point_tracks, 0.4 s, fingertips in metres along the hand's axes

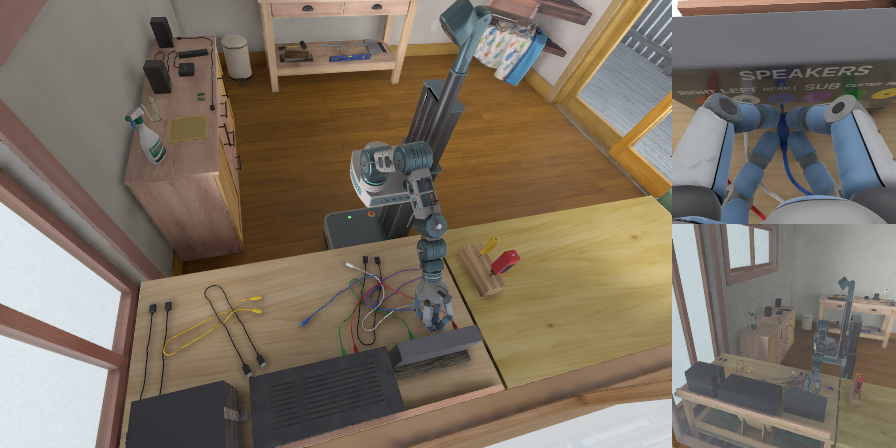R 320 332 1012, 8 97 21, -82 -6 57, 19, tips 0 -19 156, 16 0 155, 0 19 155, -20 0 155. Base. Camera 1083, 7 -57 -82
0: (431.1, 289.3, 0.987)
1: (437.5, 324.4, 1.001)
2: (425.8, 321.5, 1.023)
3 thumb: (0.000, -0.019, 0.156)
4 index: (0.016, 0.000, 0.155)
5 middle: (0.000, 0.019, 0.155)
6 ring: (-0.020, 0.000, 0.155)
base: (0.000, 0.000, 0.000)

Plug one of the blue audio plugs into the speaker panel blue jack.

0: (431.6, 289.8, 0.984)
1: (437.3, 324.9, 0.999)
2: (426.3, 322.1, 1.020)
5 middle: (0.000, 0.016, 0.154)
6 ring: (-0.017, 0.000, 0.154)
